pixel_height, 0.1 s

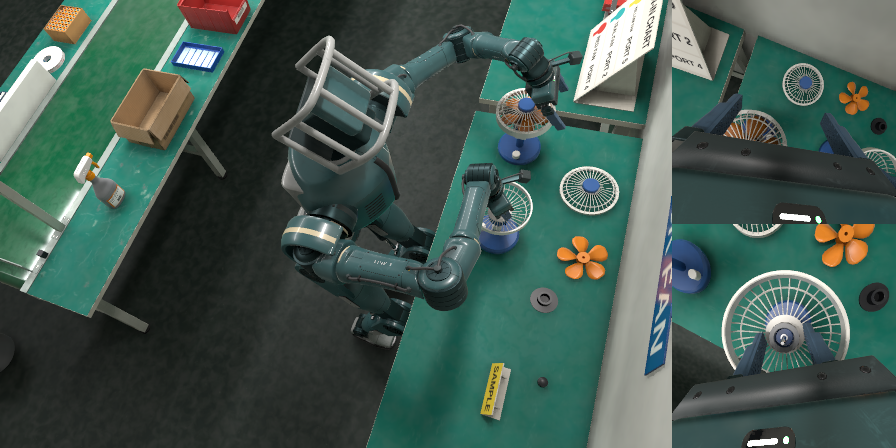R 175 1288 660, 29 95 11, 35 0 -94, 52. L 346 1188 878, 49 86 -12, -23 0 -97, 110. Base. Camera 1463, -18 88 44, 98 20 0

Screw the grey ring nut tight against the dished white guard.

R500206175494500515500 L560105275
